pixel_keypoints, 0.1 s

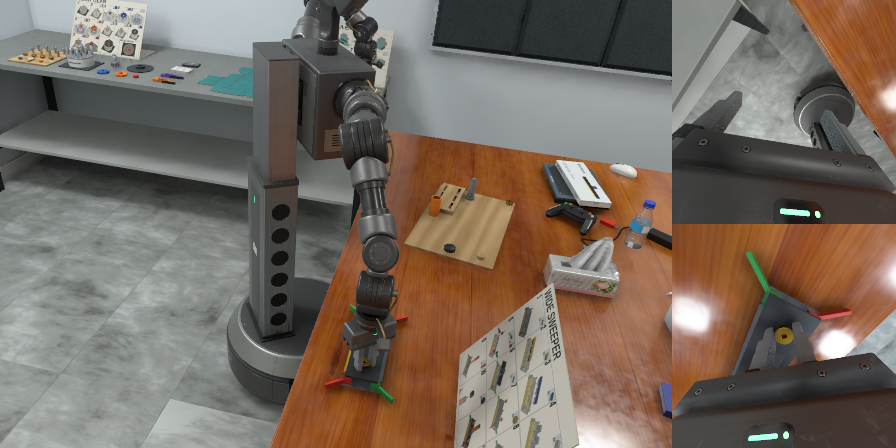R 66 312 1264, -7 85 53, -89 19 -43, 24. L 103 -529 2352, -7 85 53, 36 51 -78, 110. Base. Camera 975, 7 -85 -53

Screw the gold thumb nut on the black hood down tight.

R533644500532704493523703507 L526269500 B500500500
